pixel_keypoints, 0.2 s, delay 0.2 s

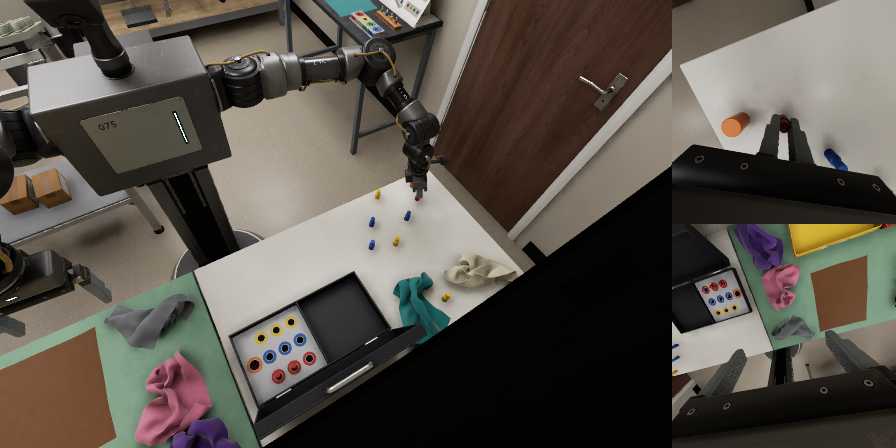R -417 132 526, -5 54 84, -89 35 -28, 110. L 297 -111 1229, 22 55 81, -8 84 -54, 13. Base. Camera 1835, 5 -54 -84

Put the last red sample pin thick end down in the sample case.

R167580500 L584406471585445475585439471 B500500500
